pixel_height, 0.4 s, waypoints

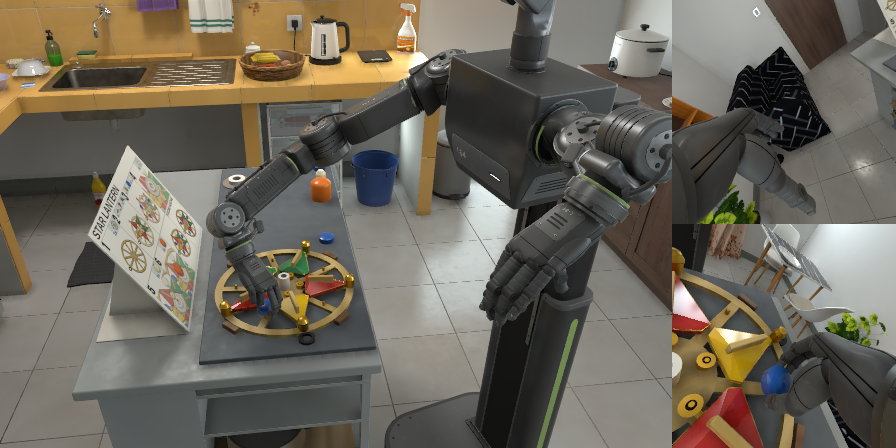R -153 774 935, 0 100 0, 71 0 -71, 31, tips 13 17 104, 20 60 105, 5 61 105, -9 36 47, -18 35 43. L 213 404 504, 0 100 0, 93 0 36, 81, tips 13 10 103, 18 -89 104, 3 -90 105, -11 -90 102, -24 -88 86. Base. Camera 830, 0 52 85, 100 0 0

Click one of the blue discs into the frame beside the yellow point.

R265308049500497500485t502522494i498488497m500490497r500499500l500500500 L525293426500500500500t500500500 B500500500
